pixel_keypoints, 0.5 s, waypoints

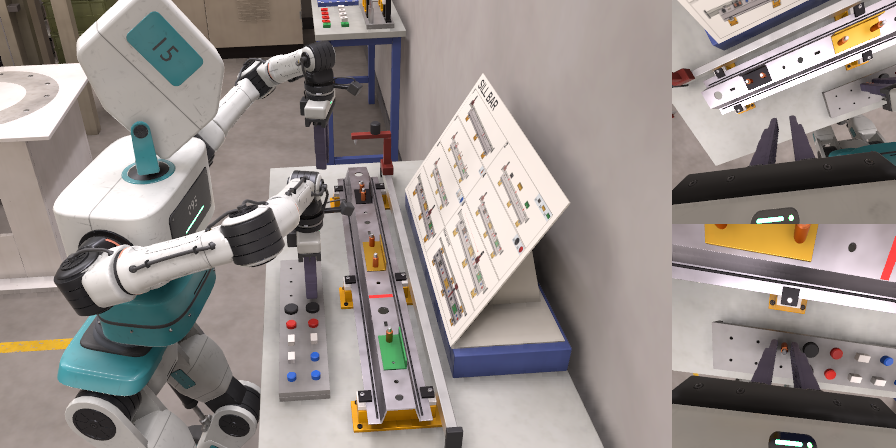R -54 141 1504, 3 84 55, 6 54 -84, 25. L -32 -151 1637, 2 84 55, -17 54 -82, 22. Base. Camera 982, -3 -84 -55

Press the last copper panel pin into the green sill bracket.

R472526499474589492475597506 B500500500
